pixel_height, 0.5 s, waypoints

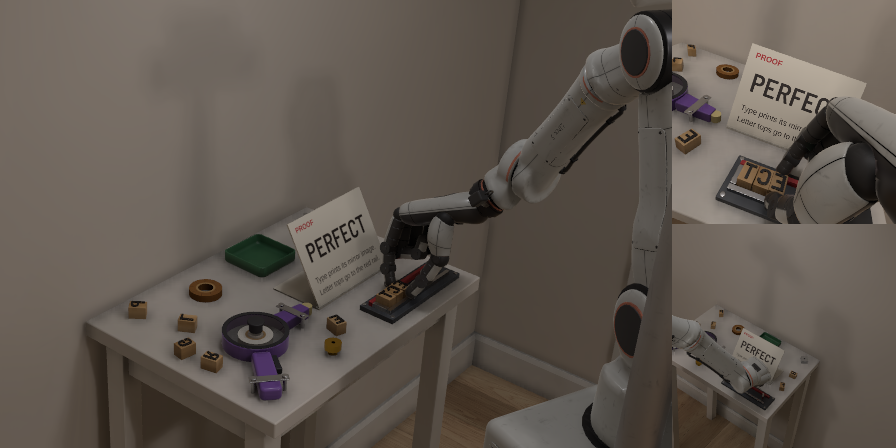R 171 956 1636, -26 94 -22, -77 -7 63, 11, tips 21 45 176, 22 89 178, 10 64 89, -14 61 79, -31 60 72. Camera 993, 3 46 89, 100 -6 0

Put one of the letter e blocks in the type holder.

R402280039500501500504t500497500i500503500m500499500r500500500l501500500
